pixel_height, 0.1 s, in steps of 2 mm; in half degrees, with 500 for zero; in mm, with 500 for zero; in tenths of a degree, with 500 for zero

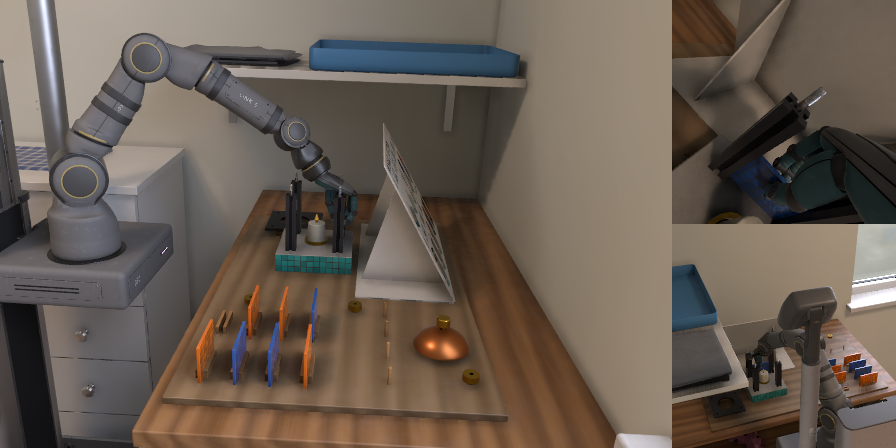R 24 442 1246, 0 100 -2, 100 0 -6, 2, tips 13 31 105, 21 45 105, 6 45 106. Base. Camera 1344, 1 34 94, 100 -3 0

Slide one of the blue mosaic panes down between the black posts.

R339220451500500500498t500500499i500499500m500499500
